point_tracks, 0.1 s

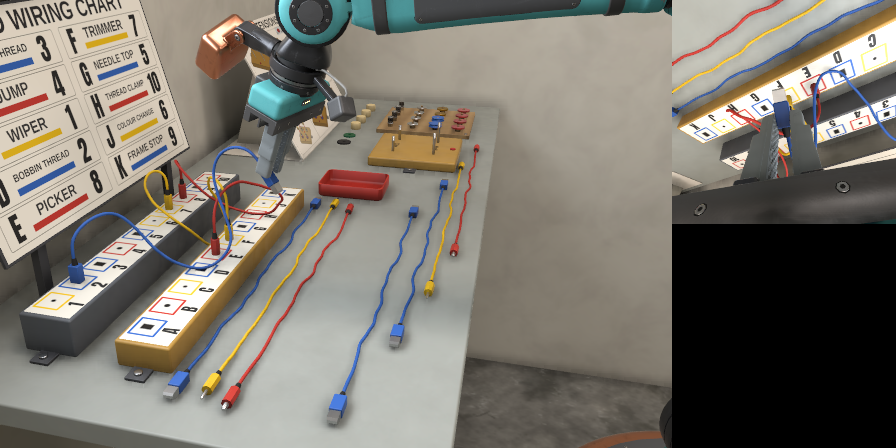R -87 -79 880, -29 78 56, -51 37 -78, 13. Base. Camera 455, 0 -91 -41
0: (292.4, 82.4, 0.813)
1: (276.3, 159.8, 0.893)
2: (261.7, 167.2, 0.867)
base: (0.000, 0.000, 0.000)

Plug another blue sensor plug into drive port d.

0: (271.5, 99.6, 0.769)
1: (254.1, 167.3, 0.861)
2: (241.0, 170.9, 0.850)
